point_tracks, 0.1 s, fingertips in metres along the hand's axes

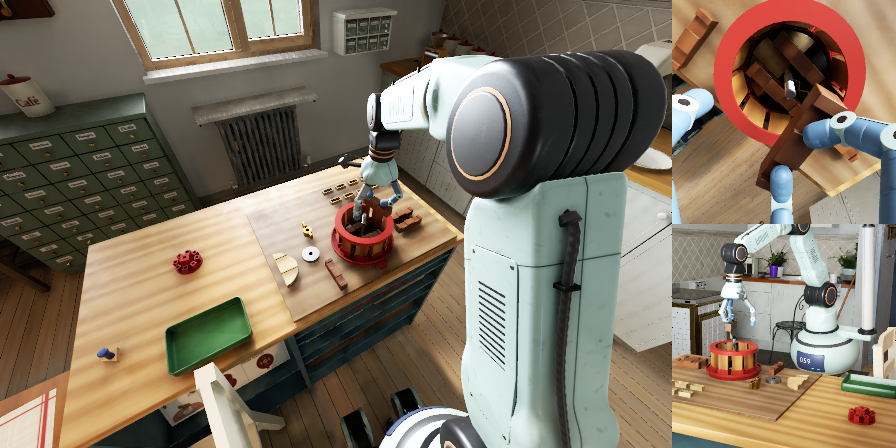R 106 -58 691, 0 68 74, 71 -52 48, 63, tips 0 -69 147, 23 11 131, -22 10 131. Base. Camera 664, 0 -68 -73
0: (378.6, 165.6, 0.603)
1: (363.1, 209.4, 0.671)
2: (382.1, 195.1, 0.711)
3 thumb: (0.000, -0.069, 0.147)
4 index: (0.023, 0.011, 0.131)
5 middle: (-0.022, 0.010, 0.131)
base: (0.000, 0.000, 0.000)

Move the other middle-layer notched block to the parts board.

0: (396.5, 169.1, 0.621)
1: (385.6, 212.1, 0.687)
2: (391.7, 197.2, 0.730)
4 index: (0.019, 0.011, 0.129)
5 middle: (-0.018, 0.010, 0.130)
